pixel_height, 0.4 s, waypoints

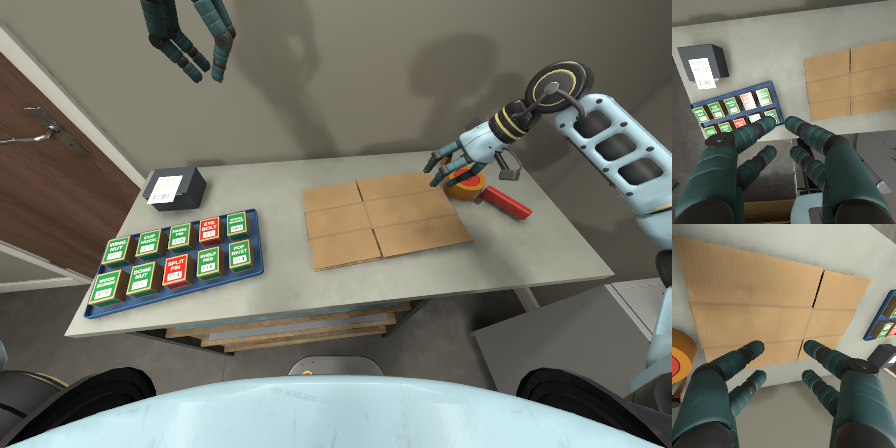R 240 359 385, -41 90 13, -87 -35 -35, 40, tips 19 -28 131, 19 28 131, -19 28 131, -19 -28 131. L -187 139 383, 0 100 0, 100 0 0, 8, tips 19 8 131, 19 -16 131, -19 -16 131, -19 15 131. Base. Head 0 55. Camera 538, 0 82 57, 100 0 0

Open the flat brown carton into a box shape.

R464187136512511488499t500499499i500500500m500500500r500500500 L208064398500500500492t500496500i500509500m500509500r500491500 B500500500
